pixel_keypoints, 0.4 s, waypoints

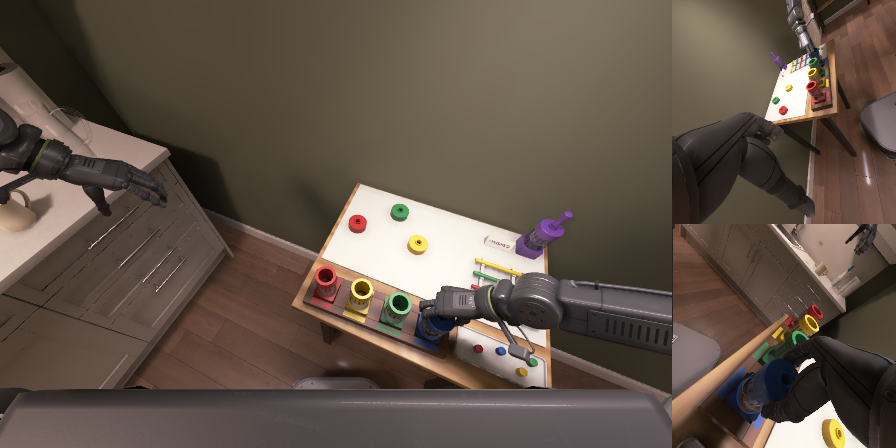R 233 211 574, 3 57 82, -95 -23 19, 52, tips 13 7 105, 19 72 105, 5 72 105, -8 35 48, -18 35 43. L -390 -33 499, -1 57 82, -97 21 -16, 81, tips 13 10 103, 18 -89 104, 3 -90 105, -11 -90 102, -24 -88 86. Base. Head 0 55. Camera 1558, 0 -57 -82

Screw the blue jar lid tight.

R623613503613656491593625512t504542487i499478497m500481495r499500499l500500500 L252400501272481500328464501 B501500500 E502500
